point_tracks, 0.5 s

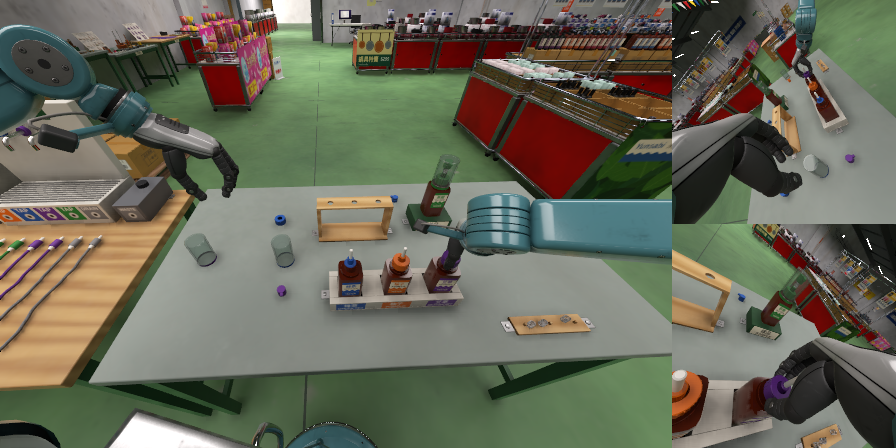R 254 73 491, 0 71 71, 58 -58 58, 29, tips 16 24 124, 24 68 125, 7 68 125. L -227 -61 415, 0 72 70, -92 27 -28, 26, tips 15 -26 125, 23 -67 125, 6 -67 125. Base. Head 12 45. Camera 1341, 0 -71 -70
0: (474.7, 216.6, 0.406)
1: (447.3, 264.1, 0.477)
2: (453.7, 249.2, 0.505)
3: (0.016, 0.024, 0.124)
4: (0.024, 0.068, 0.125)
5: (0.007, 0.068, 0.125)
10: (181.3, 123.9, 0.331)
11: (198.9, 193.2, 0.408)
12: (225.4, 187.5, 0.421)
13: (0.015, -0.026, 0.125)
14: (0.023, -0.067, 0.125)
15: (0.006, -0.067, 0.125)
base: (0.000, 0.000, 0.000)
head: (0.210, 0.778)

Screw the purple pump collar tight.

0: (474.3, 216.2, 0.408)
1: (454.2, 267.7, 0.471)
2: (447.2, 246.1, 0.512)
3: (0.016, 0.018, 0.124)
4: (0.024, 0.073, 0.125)
5: (0.007, 0.074, 0.125)
10: (181.3, 123.9, 0.331)
11: (198.9, 193.2, 0.409)
12: (225.3, 187.6, 0.421)
